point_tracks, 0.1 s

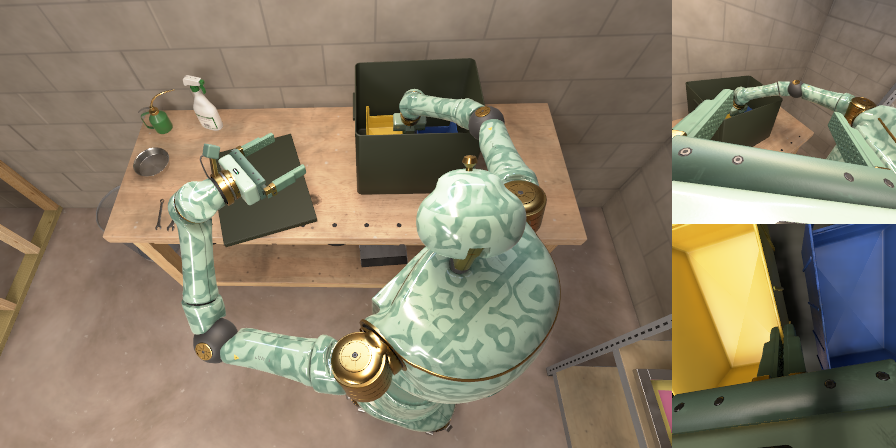R 263 -331 1503, 7 28 96, 100 -1 -7, 3. L -109 -144 839, 80 -52 31, 60 64 -49, 110. Camera 1327, -6 -48 -87
0: (409.0, 117.2, 1.388)
1: (402.5, 134.4, 1.504)
2: (408.6, 134.2, 1.502)
10: (232.3, 181.9, 0.802)
11: (300.2, 171.7, 0.807)
12: (266.6, 137.1, 0.870)

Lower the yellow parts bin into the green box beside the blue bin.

0: (408.5, 122.9, 1.413)
1: (402.4, 139.2, 1.529)
2: (407.7, 139.1, 1.527)
10: (232.2, 182.1, 0.802)
11: (300.2, 171.9, 0.807)
12: (266.6, 137.2, 0.870)
